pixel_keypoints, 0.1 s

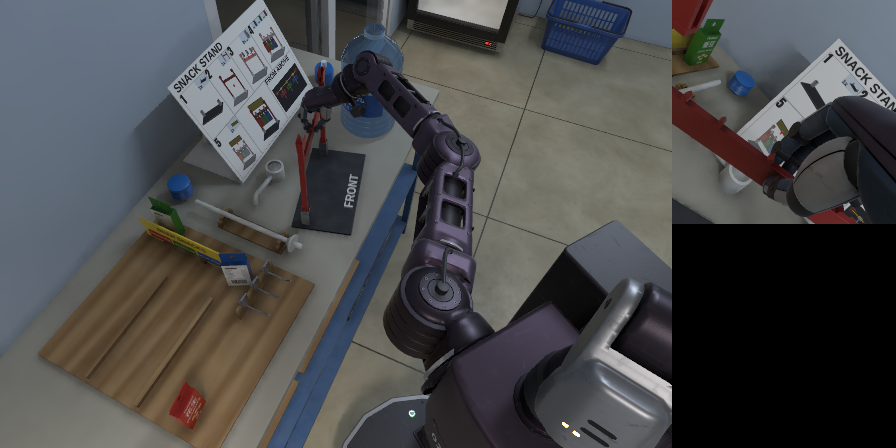R -52 -218 1062, -16 57 80, -97 -25 -1, 3, tips 12 32 104, 20 47 105, 5 48 106, -9 36 47, -18 35 43. Base. Camera 962, 0 -57 -82

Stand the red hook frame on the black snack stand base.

R483291500483358500471352500t500496500i500504500m500504500r500500500l500500501 B500500500
